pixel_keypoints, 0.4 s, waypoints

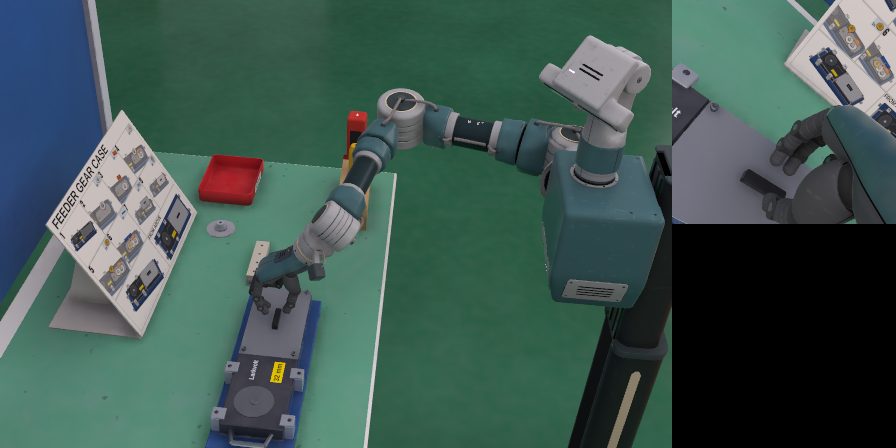R -115 159 1682, -3 80 60, -99 -9 7, 24, tips 15 28 124, 24 67 125, 6 66 126, -10 40 66, -22 39 60. Base. Camera 1236, 3 -80 -60

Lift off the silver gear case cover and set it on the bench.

R439563508452636508427633508t500500500i500500500m500500500r500500500l501500499 B500499500
